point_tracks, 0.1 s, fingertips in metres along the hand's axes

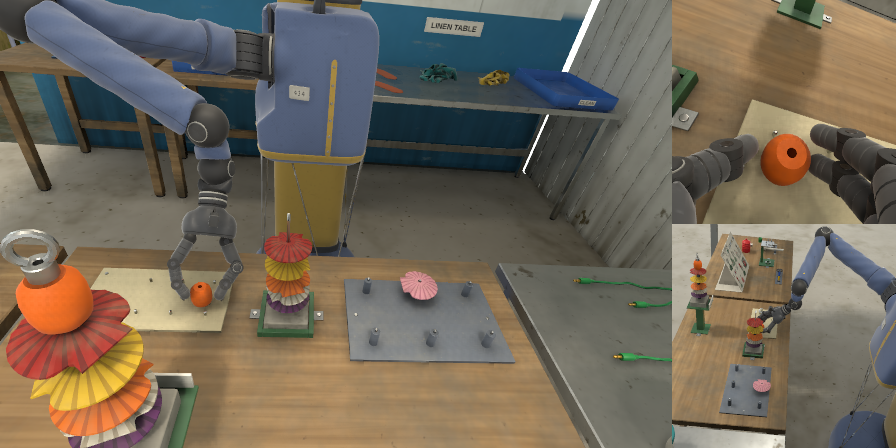R -280 138 788, -7 99 -14, -94 -11 -33, 46, tips 0 -35 177, 15 33 178, -15 33 178. Base. Camera 655, 9 -80 -60
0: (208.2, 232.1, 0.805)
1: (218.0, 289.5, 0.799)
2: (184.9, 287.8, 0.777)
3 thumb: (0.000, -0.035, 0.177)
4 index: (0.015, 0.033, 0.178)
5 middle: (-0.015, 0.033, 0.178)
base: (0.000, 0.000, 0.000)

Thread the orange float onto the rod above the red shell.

0: (208.2, 232.0, 0.805)
1: (215.9, 289.4, 0.798)
2: (187.2, 287.9, 0.779)
3 thumb: (0.000, -0.033, 0.176)
4 index: (0.015, 0.031, 0.177)
5 middle: (-0.015, 0.031, 0.177)
